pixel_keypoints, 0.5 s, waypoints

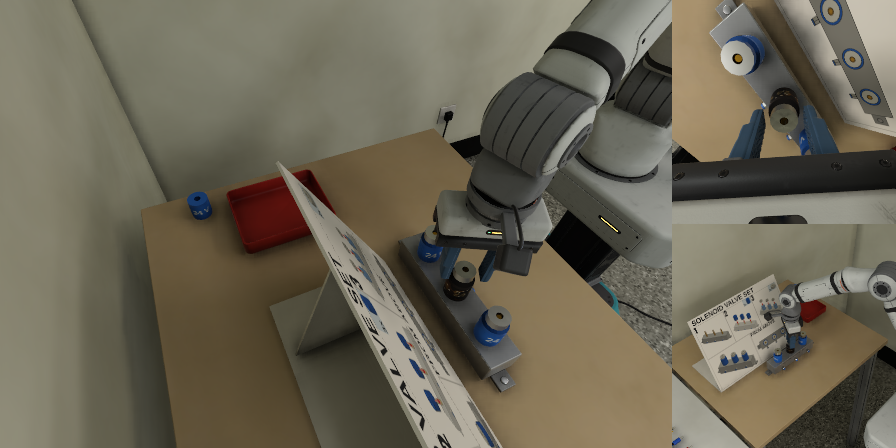R 169 59 501, 0 64 77, -100 -7 5, 40. Base. Camera 514, 1 -65 -76

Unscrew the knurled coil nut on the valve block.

R658474500636568501621564499
